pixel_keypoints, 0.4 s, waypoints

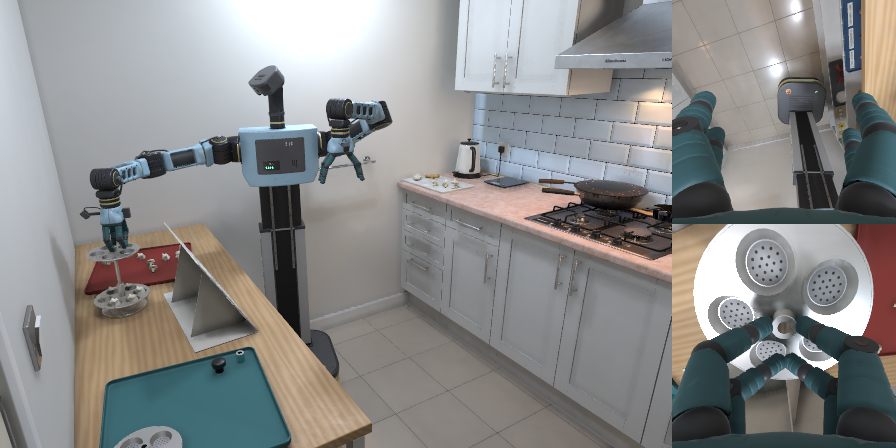R -704 69 1473, 2 94 33, -20 -32 93, 15, tips 19 -15 130, 19 16 131, -19 7 127, -19 -6 127. L 18 -156 1513, 3 94 33, -98 9 -19, 112, tips 19 66 131, 19 -66 131, -19 -66 131, -19 66 131. Base. Camera 760, -3 -94 -33

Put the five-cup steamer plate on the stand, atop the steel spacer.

R277483503283537508284534499t500509496i500484494m500495497r500506497 L503375500485431500523427500 B500500500
